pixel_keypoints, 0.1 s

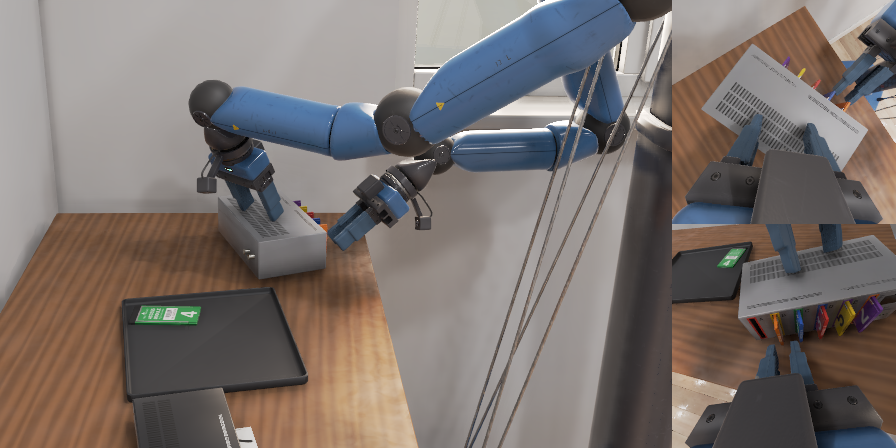R 6 23 1580, -75 66 -7, -41 -37 84, 20. L -130 -31 1563, 27 69 67, 77 26 -58, 60. Camera 660, 3 -92 -38

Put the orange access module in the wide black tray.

R552452501505526501496513501 L401411505442498504406479505
